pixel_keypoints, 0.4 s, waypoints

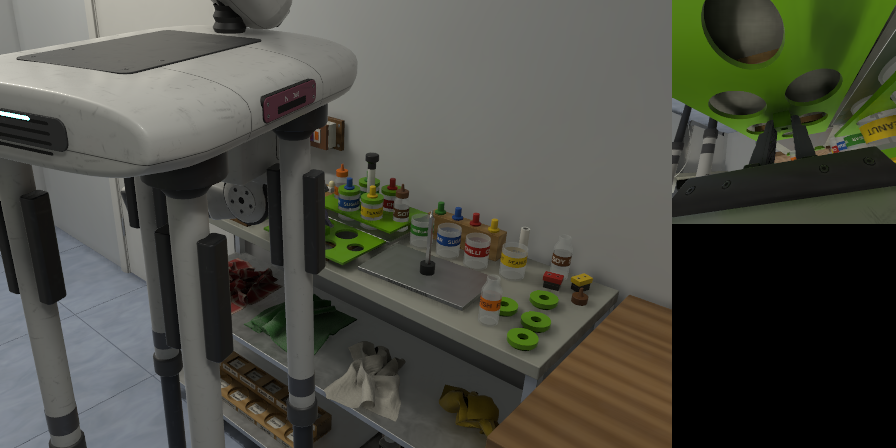R -33 5 1584, 46 88 -7, 68 -30 68, 22. Base. Camera 709, 2 -91 -42

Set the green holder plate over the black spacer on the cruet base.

R500373441521441445526438437 B500500500
